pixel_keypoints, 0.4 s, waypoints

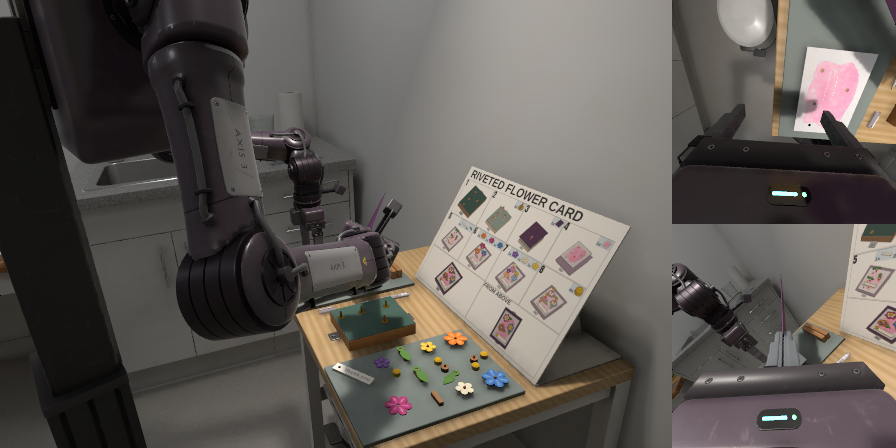R 69 21 968, 9 -16 98, 90 44 -1, 0. L -60 63 1177, 6 93 37, 33 33 -88, 110. Base. Camera 567, -6 -93 -37

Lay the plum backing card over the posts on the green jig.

R497571466514536461519544461 L471469500
